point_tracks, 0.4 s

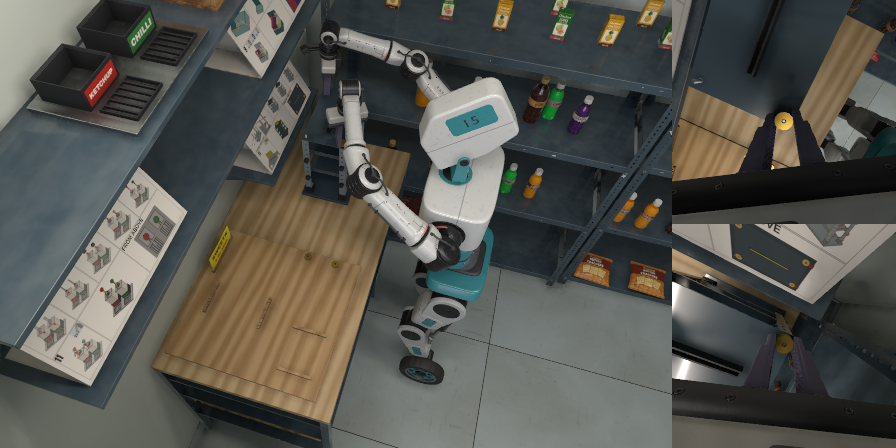R -35 -502 1999, -6 49 87, -1 -87 49, 25. L 27 -281 1853, -6 48 88, 96 -21 18, 26. Base. Camera 1727, -1 -55 -83
0: (327.0, 63.2, 1.894)
1: (325.6, 91.8, 1.988)
2: (325.6, 82.8, 2.010)
10: (345.3, 118.4, 1.748)
11: (349.1, 139.9, 1.857)
12: (336.4, 142.3, 1.849)
base: (0.000, 0.000, 0.000)

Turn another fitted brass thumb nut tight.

0: (327.0, 63.3, 1.894)
1: (323.4, 88.6, 1.995)
2: (327.5, 86.1, 2.002)
10: (345.5, 118.3, 1.748)
11: (345.0, 142.6, 1.850)
12: (340.2, 139.8, 1.855)
